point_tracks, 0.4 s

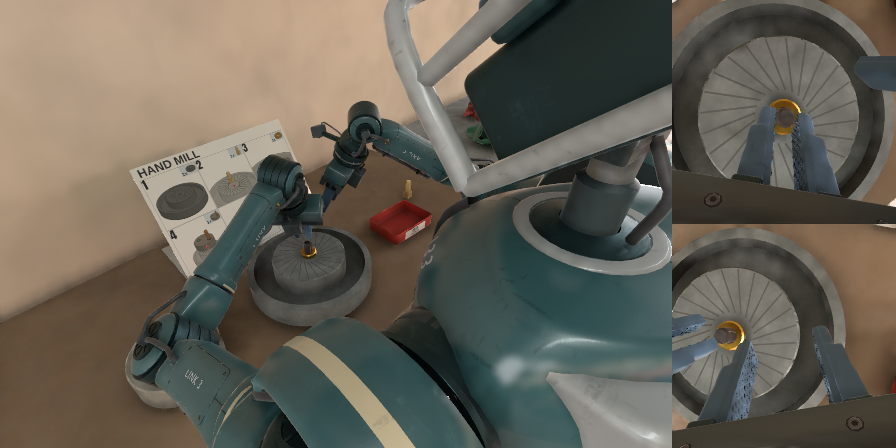R -18 -53 806, -34 65 68, 38 -56 73, 44. L -72 16 777, 9 46 88, 99 0 -11, 15. Base. Camera 624, -6 -80 -59
0: (346.2, 158.1, 0.725)
1: (321.1, 206.8, 0.783)
2: (332.4, 192.2, 0.829)
10: (290.4, 202.5, 0.671)
11: (309.6, 230.5, 0.775)
12: (293.9, 230.5, 0.779)
base: (0.000, 0.000, 0.000)

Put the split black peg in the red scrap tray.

0: (344.6, 161.2, 0.721)
1: (319.5, 209.9, 0.779)
2: (330.9, 195.0, 0.825)
10: (284.8, 204.8, 0.660)
11: (301.7, 233.0, 0.765)
12: (292.5, 233.0, 0.767)
